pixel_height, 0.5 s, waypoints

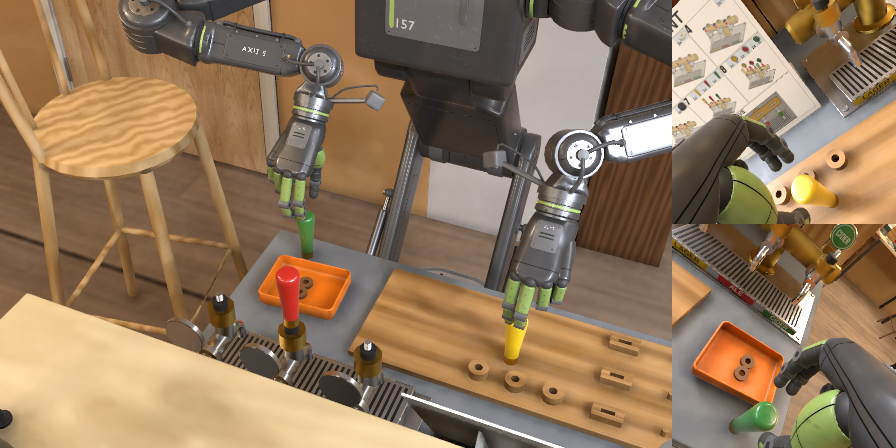R -67 865 1071, 0 100 0, -43 0 -90, 44, tips 15 17 125, 24 76 125, 6 77 126, -10 40 66, -21 39 60. L 245 852 820, -1 100 1, 42 0 91, 44, tips 15 -17 124, 23 -77 126, 6 -77 125, -10 -40 66, -22 -39 59. Base. Camera 985, -1 65 76, 100 2 0

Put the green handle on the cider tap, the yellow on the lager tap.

R305217084t500500500m500500500r500500499l500500500 L517321096500500500499t500500500i500500500m500500500l501500500 B500500500
